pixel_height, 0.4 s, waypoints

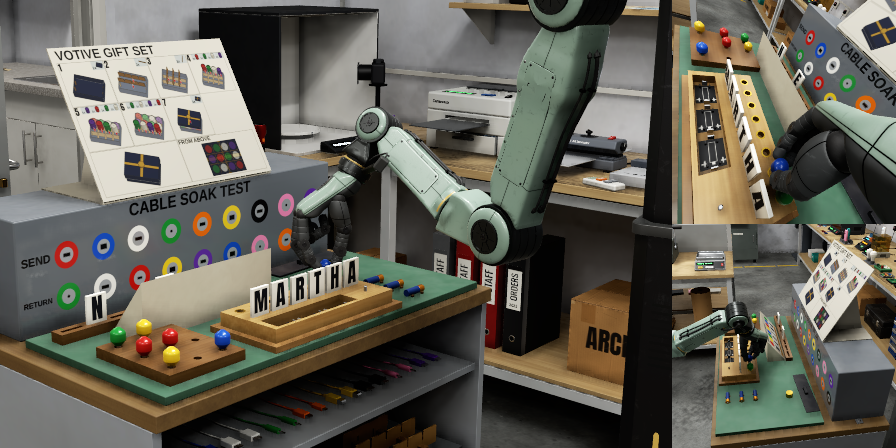R -15 530 1903, 10 99 -12, -99 10 -7, 16, tips 19 38 149, 30 73 150, 8 74 150, -13 52 68. Base. Camera 627, 0 24 97, 100 -1 0

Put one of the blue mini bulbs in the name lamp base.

R324262093499500499485t500509498i499496499m500494498r500499500 B500500500
